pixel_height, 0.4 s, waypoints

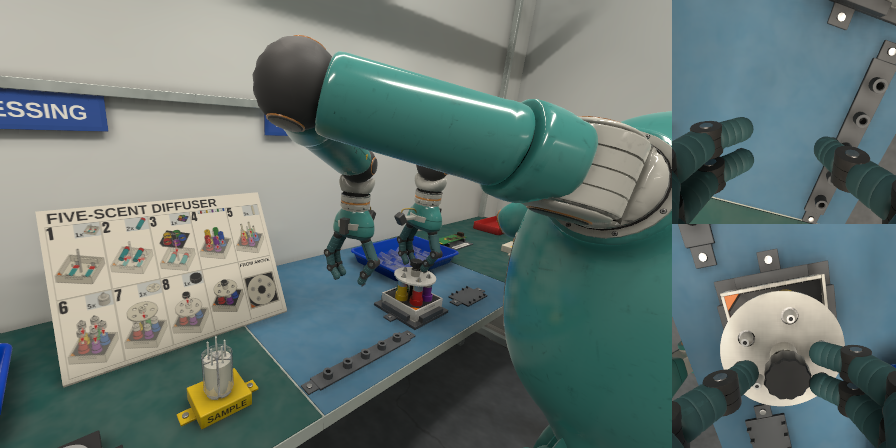R 210 306 741, -3 100 4, -52 -5 85, 33, tips 0 -25 145, 12 24 146, -12 24 146. L 46 305 651, 0 100 1, 81 0 -59, 39, tips 0 29 145, 12 -28 146, -12 -28 146. Base. Camera 436, 1 28 96, 100 -5 0

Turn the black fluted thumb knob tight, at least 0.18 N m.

R416261131500398500499t500500500i500500500m500500500 L350274131500500500499t500500500i500500500m500500500 B500500500
